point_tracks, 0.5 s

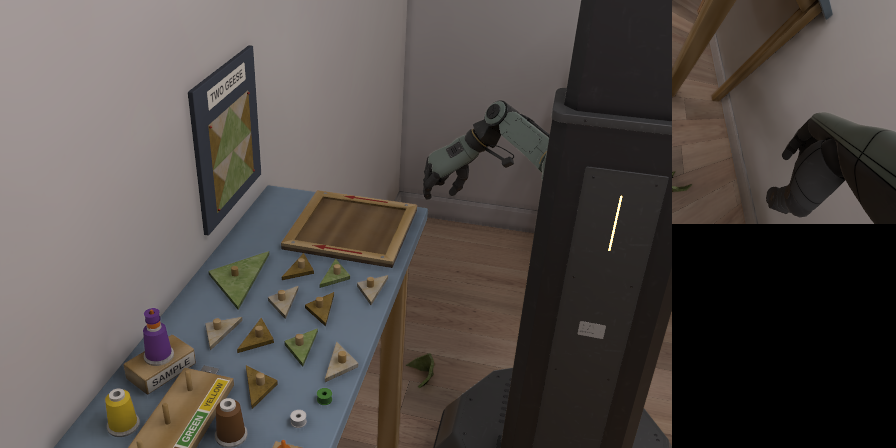R 279 -84 1975, -9 64 77, -96 15 -24, 31, tips 19 22 148, 19 91 150, 8 52 90, -14 49 80. Base. Camera 1603, -1 -86 -52
0: (449.4, 159.9, 1.883)
1: (448.7, 190.1, 1.981)
2: (431.0, 192.8, 1.969)
3: (0.019, 0.022, 0.148)
4: (0.019, 0.091, 0.150)
5: (0.008, 0.052, 0.090)
6: (-0.014, 0.049, 0.080)
base: (0.000, 0.000, 0.000)

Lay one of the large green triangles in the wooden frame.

0: (448.1, 176.4, 1.908)
1: (447.5, 205.5, 2.006)
2: (430.1, 208.2, 1.994)
